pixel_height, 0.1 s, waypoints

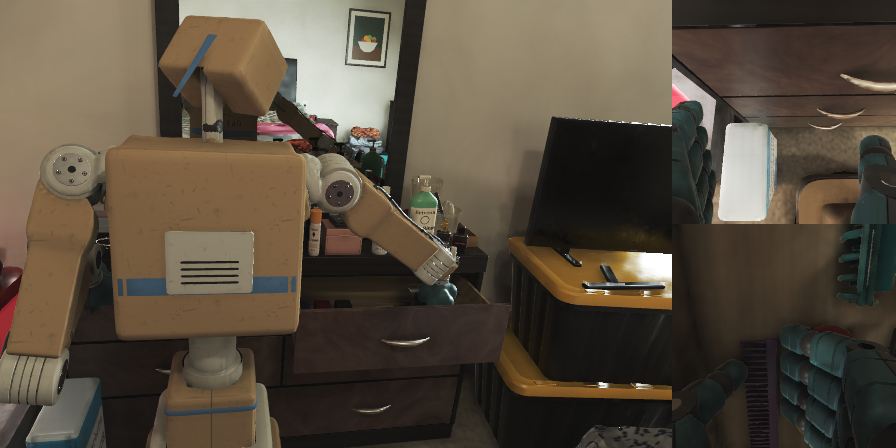R 379 834 1406, -1 100 2, -17 -2 99, 34, tips 0 -53 180, 43 7 180, 14 7 180, -14 7 180, -43 7 180. L -578 707 1175, -12 82 56, 98 1 20, 156, tips 0 97 180, 43 -93 183, 14 -93 183, -14 -93 183, -43 -93 183. Camera 868, 3 33 94, 100 -8 0

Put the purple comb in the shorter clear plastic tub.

R429329028499499500501t500501500i500501500m500501500r500501500l500501500 L103309160501502500500t500500500i500500500m500500500r500500500l500500500
